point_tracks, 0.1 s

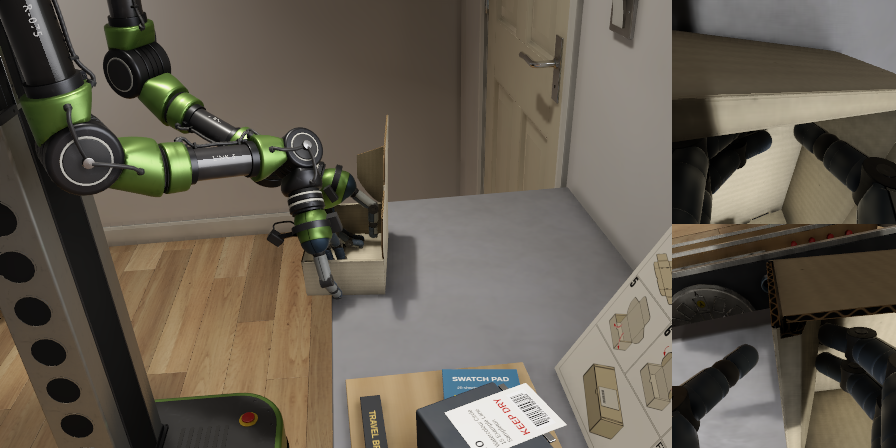R 1 101 1115, 33 80 50, 6 -54 84, 41, tips 0 -27 145, 12 32 147, -12 29 147. L 57 22 1257, 55 78 28, 83 -50 -25, 14, tips 0 16 146, 12 -15 146, -12 -16 147. Base. Camera 1423, -9 -88 -47
0: (312.2, 225.5, 1.056)
1: (334.8, 290.8, 1.090)
2: (336.8, 269.7, 1.141)
3: (0.000, -0.027, 0.145)
4: (0.012, 0.032, 0.147)
5: (-0.012, 0.029, 0.147)
10: (330.2, 185.6, 1.223)
11: (370.9, 229.7, 1.252)
12: (356.6, 238.2, 1.261)
13: (0.000, 0.016, 0.146)
14: (0.012, -0.015, 0.146)
15: (-0.012, -0.016, 0.147)
base: (0.000, 0.000, 0.000)

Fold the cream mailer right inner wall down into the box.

0: (313.1, 223.3, 1.057)
1: (335.8, 288.2, 1.092)
2: (337.6, 269.3, 1.139)
3: (0.000, -0.022, 0.145)
4: (0.012, 0.031, 0.147)
5: (-0.012, 0.030, 0.147)
10: (329.8, 188.7, 1.228)
11: (373.9, 230.7, 1.255)
12: (352.4, 243.3, 1.267)
13: (0.000, 0.015, 0.145)
14: (0.012, -0.049, 0.151)
15: (-0.012, -0.015, 0.147)
